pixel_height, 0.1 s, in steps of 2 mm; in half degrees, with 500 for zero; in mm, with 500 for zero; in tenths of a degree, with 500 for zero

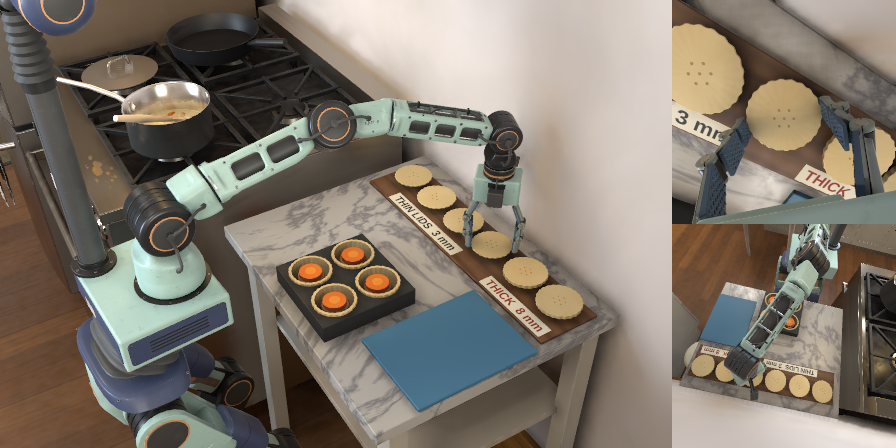R 299 1109 1339, 0 100 0, 96 0 -27, 88. Base. Camera 1941, -3 62 79, 100 4 0

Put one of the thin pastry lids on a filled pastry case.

R491233426500500500499 B500500500
